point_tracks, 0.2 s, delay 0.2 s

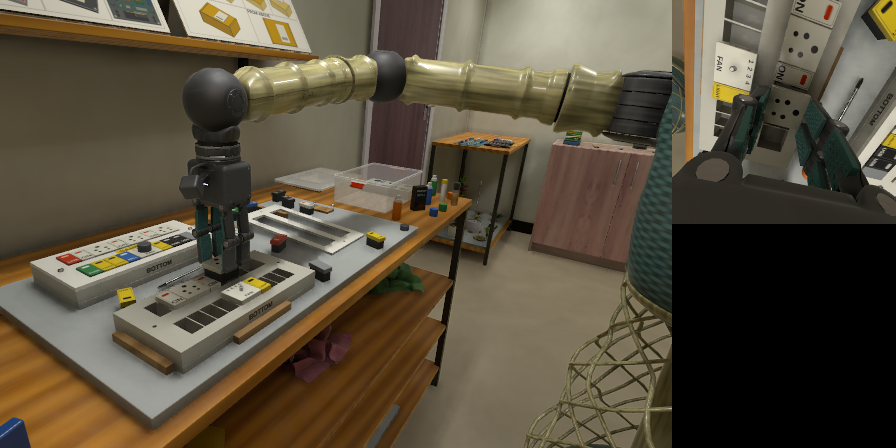R -178 45 637, -4 94 34, -85 -22 49, 41. Base. Camera 1138, 5 -94 -34
0: (218.8, 177.7, 0.596)
1: (237.0, 256.6, 0.622)
2: (209.7, 247.0, 0.651)
base: (0.000, 0.000, 0.000)

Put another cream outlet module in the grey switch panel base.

0: (219.6, 184.6, 0.599)
1: (235.6, 262.0, 0.628)
2: (212.3, 253.5, 0.653)
